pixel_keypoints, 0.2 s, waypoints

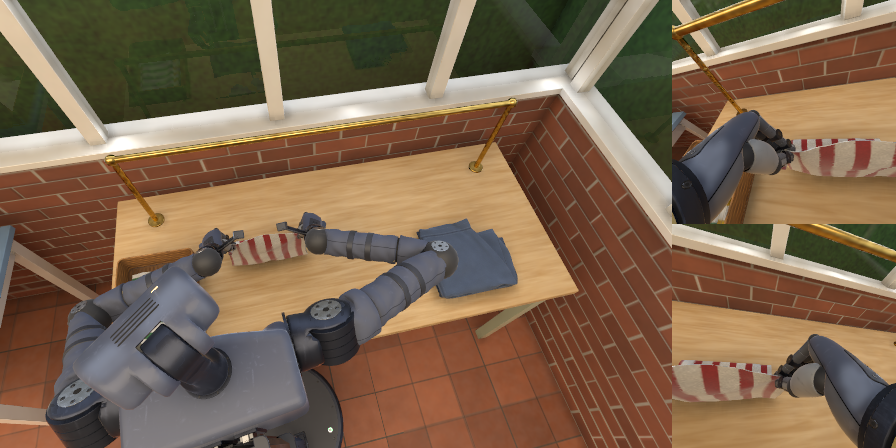R -116 30 1216, -38 41 83, 17 -85 50, 0, tips 13 40 125, 21 48 125, 4 50 126, -12 47 122, -27 49 110. L -329 69 1185, 26 29 92, 58 72 -39, 0, tips 16 -42 124, 24 -50 126, 4 -48 126, -12 -47 121, -28 -49 109. Base. Camera 1273, 3 -50 -87

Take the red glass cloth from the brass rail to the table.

R476504512463532509466520513t504525490i499488495m500494497r500500500l500500500 L377531513399550510395540513t501479491i496514494m501506497r500500500l500500500 B500500500
